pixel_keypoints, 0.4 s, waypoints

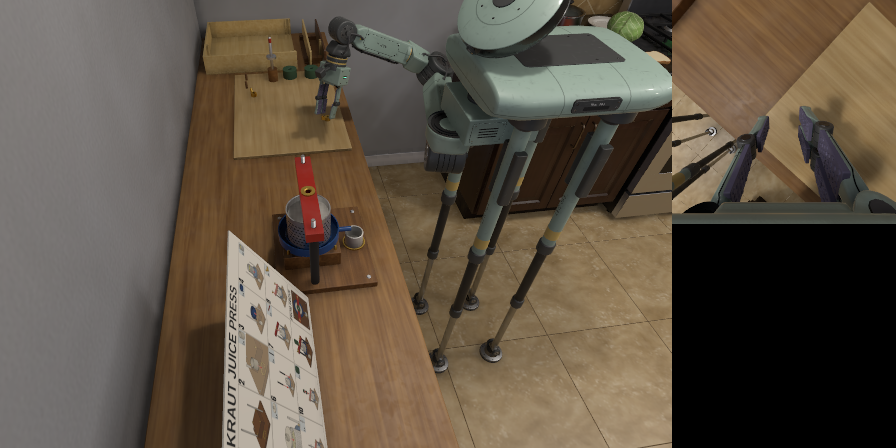R -30 -368 1438, -20 84 51, -78 -45 44, 38. Base. Camera 907, 1 -70 -71

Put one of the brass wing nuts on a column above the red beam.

R498270597498324598488314600 B500500500
